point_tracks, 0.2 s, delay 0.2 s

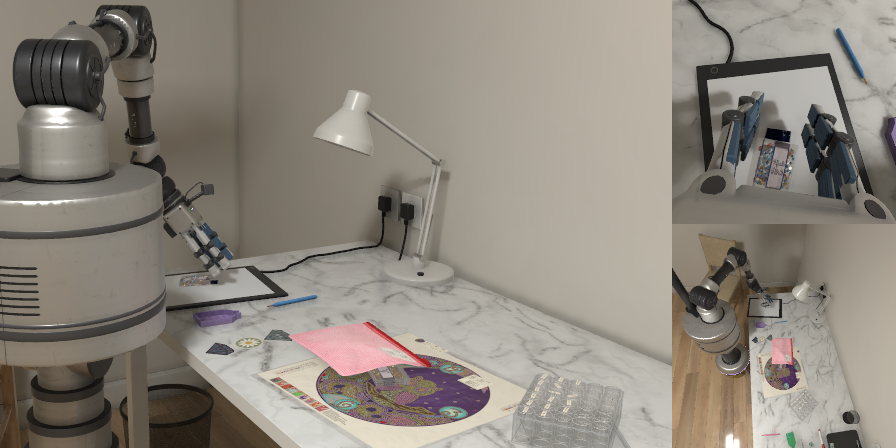R -265 82 1988, 60 77 22, 4 24 -97, 58. Camera 631, 2 -97 -24
0: (184.2, 218.5, 1.962)
1: (219.5, 254.4, 2.025)
2: (216.5, 264.1, 1.950)

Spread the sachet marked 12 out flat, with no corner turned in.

0: (194.8, 205.1, 1.956)
1: (222.3, 246.2, 2.023)
2: (219.2, 256.0, 1.944)
